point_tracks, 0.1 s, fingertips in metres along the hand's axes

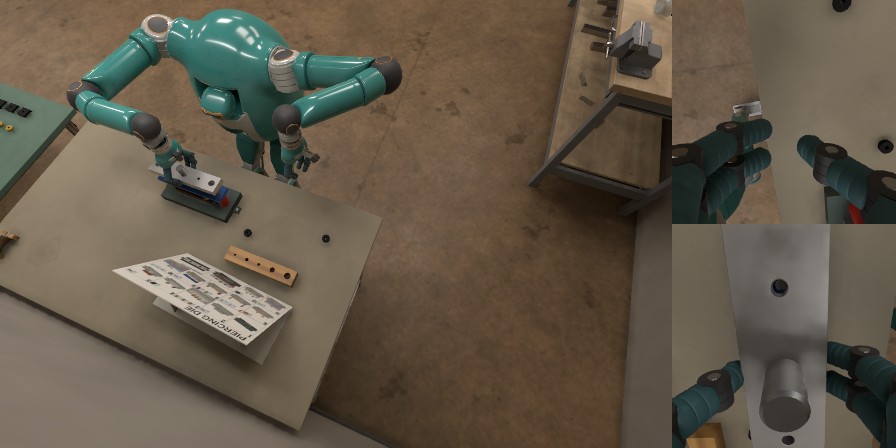R -499 -165 1140, 3 41 91, 37 -85 37, 50, tips 0 -33 145, 12 33 146, -12 33 147. L -116 -165 1075, 2 40 92, -53 78 -33, 17, tips 0 18 146, 12 -16 147, -12 -16 147. Base. Camera 1983, -2 -40 -92
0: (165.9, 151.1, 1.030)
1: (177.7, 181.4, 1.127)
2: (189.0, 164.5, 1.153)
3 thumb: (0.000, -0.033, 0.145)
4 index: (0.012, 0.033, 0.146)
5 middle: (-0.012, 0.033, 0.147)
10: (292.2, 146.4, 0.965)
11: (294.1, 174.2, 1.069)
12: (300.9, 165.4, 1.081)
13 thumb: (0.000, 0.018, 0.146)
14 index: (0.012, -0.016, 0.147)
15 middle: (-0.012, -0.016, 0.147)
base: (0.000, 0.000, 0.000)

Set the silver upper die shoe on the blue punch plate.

0: (165.8, 151.3, 1.029)
1: (178.8, 179.4, 1.129)
2: (187.6, 166.1, 1.149)
3 thumb: (0.000, -0.004, 0.135)
4 index: (0.012, 0.009, 0.140)
5 middle: (-0.012, 0.009, 0.141)
10: (292.3, 146.3, 0.965)
11: (294.1, 174.1, 1.069)
12: (301.0, 165.3, 1.081)
13 thumb: (0.000, 0.018, 0.145)
